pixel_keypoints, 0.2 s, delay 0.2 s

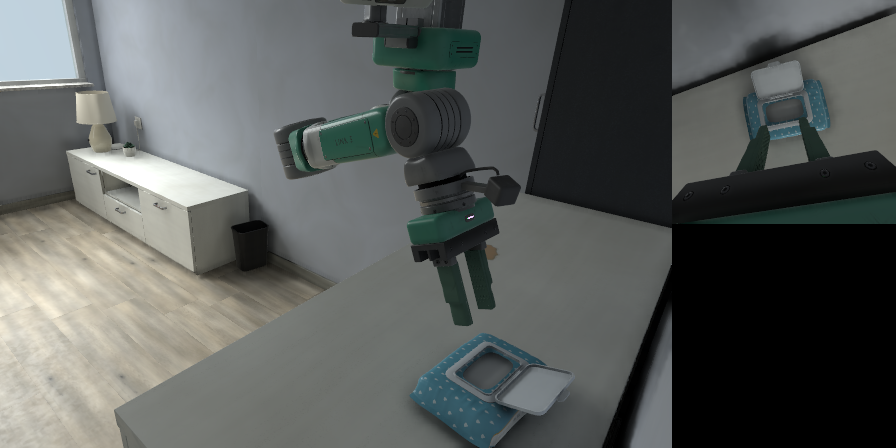R 163 98 529, 26 96 7, -73 25 -64, 41. Base. Camera 1260, 3 -92 -39

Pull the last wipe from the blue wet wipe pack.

R618502495
